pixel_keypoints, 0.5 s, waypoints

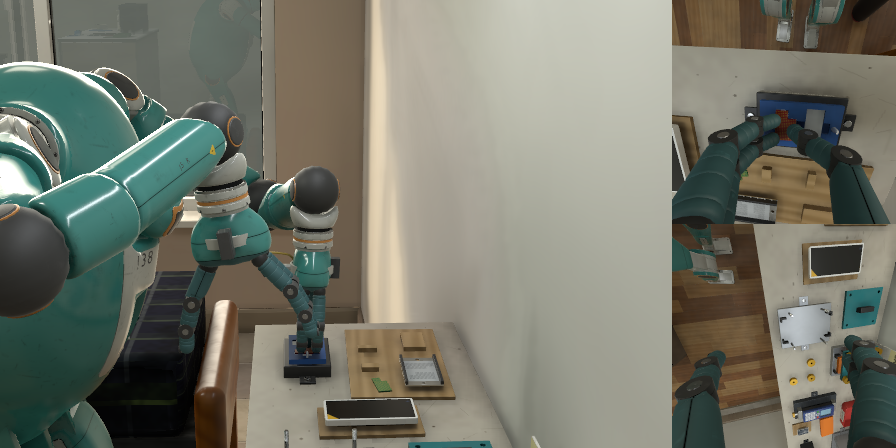R -102 125 1039, 16 96 24, 99 -15 -4, 126, tips 0 -75 146, 12 74 147, -12 74 147. L -42 179 1365, -5 98 20, -6 -20 98, 7, tips 0 12 145, 12 -12 147, -12 -12 146. Camera 1391, 1 -96 -27

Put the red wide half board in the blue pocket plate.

R393512500 L471560500472670498472677503t500492497i500507497m500507497
